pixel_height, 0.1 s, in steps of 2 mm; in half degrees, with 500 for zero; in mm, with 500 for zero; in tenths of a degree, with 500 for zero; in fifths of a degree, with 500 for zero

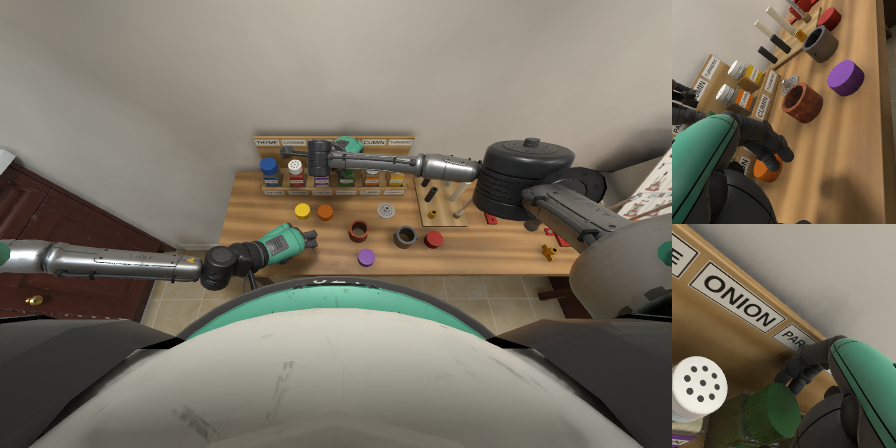R 33 519 450, 25 96 13, 31 -21 93, 54, tips 15 12 124, 24 80 125, 6 81 125, -10 41 66, -22 39 59. L -94 555 199, 9 95 28, -84 23 -49, 53, tips 15 -13 124, 24 -81 125, 6 -81 125, -10 -40 66, -21 -39 60. Base. Head 0 63. Camera 1434, 0 90 44, 100 0 0

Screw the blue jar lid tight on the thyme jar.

R346164458500500500501t500499500i500500500m500500500r500500500l500499499 L299249439500500500500t500500501m499500500r500500500l500500500 B500500500
